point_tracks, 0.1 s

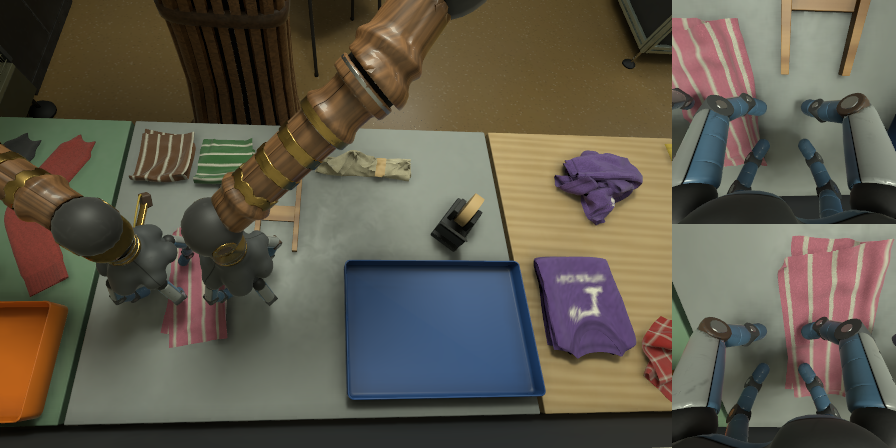R -365 109 756, -8 37 92, 71 68 -21, 74, tips 0 -47 179, 47 0 178, 0 46 179, -47 0 178. L -184 108 751, -6 37 93, 71 -64 30, 73, tips 0 47 179, 46 0 179, 0 -46 178, -46 0 179. Base. Camera 800, 7 -37 -93
0: (138.0, 258.5, 0.645)
1: (149.2, 259.0, 0.766)
2: (175.9, 290.3, 0.746)
3: (0.000, -0.047, 0.179)
4: (0.047, 0.000, 0.178)
5: (0.000, 0.046, 0.179)
6: (-0.047, 0.000, 0.178)
10: (235.8, 258.9, 0.640)
11: (264.2, 259.8, 0.765)
12: (229.4, 290.1, 0.737)
13: (0.000, 0.047, 0.179)
14: (0.046, 0.000, 0.179)
15: (0.000, -0.046, 0.178)
16: (-0.046, 0.000, 0.179)
base: (0.000, 0.000, 0.000)

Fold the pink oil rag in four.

0: (138.6, 259.0, 0.646)
1: (149.5, 259.8, 0.767)
2: (176.2, 291.1, 0.747)
3: (0.000, -0.046, 0.179)
5: (0.000, 0.047, 0.179)
10: (235.3, 258.7, 0.640)
11: (264.1, 259.9, 0.765)
12: (229.5, 290.3, 0.737)
13: (0.000, 0.046, 0.179)
14: (0.046, 0.000, 0.178)
